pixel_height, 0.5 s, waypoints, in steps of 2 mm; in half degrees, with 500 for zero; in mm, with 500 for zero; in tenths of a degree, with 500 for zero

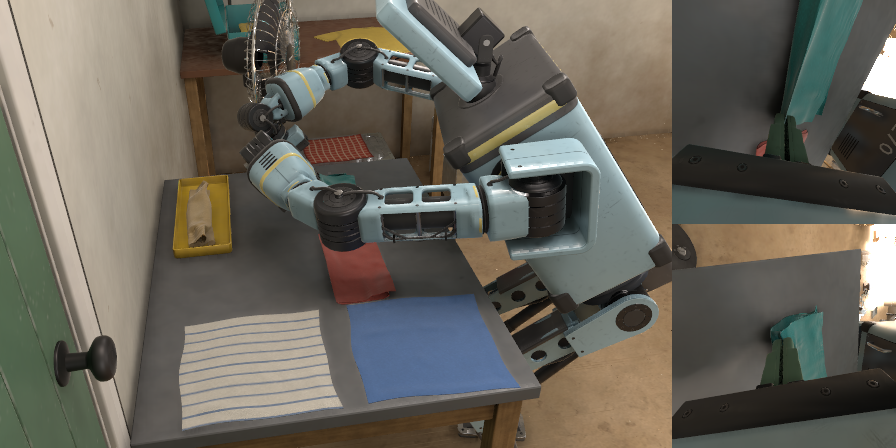R -79 761 1471, 61 79 11, 77 -62 13, 2. L -47 761 1269, 59 80 10, 79 -60 14, 2. Base. Camera 1554, -1 53 85, 100 2 0

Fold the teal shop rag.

R307176391500500499498 L318217391500500498501 B500500500
